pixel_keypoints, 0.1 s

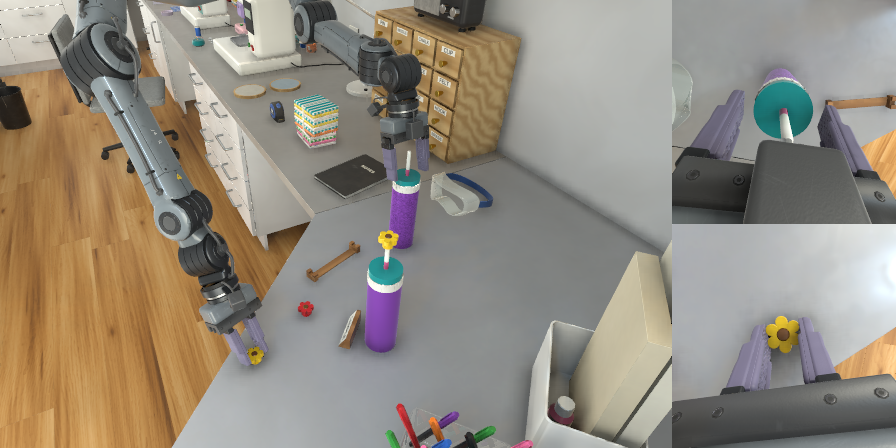R -157 240 865, 37 90 25, -69 44 -58, 30. L 161 -121 1028, 14 90 40, -86 31 -40, 76. Base. Camera 1567, -1 -80 -61

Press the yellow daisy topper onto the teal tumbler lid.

R388600490419678481411686500 L566314494 B500500500
